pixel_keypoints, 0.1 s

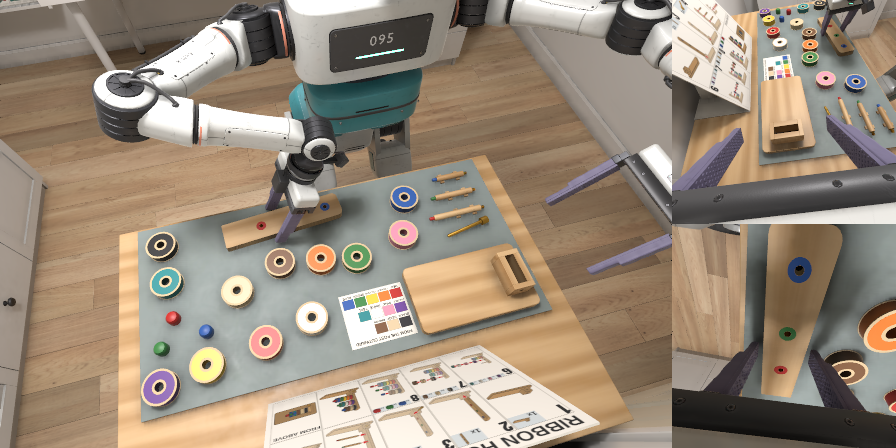R -134 -6 884, -39 56 73, 33 83 -46, 77. L 413 15 681, -68 50 54, -25 -85 47, 128. Base. Camera 799, -1 -48 -88

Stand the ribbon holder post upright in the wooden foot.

R457445501437479491444510511 L812456500 B500500500
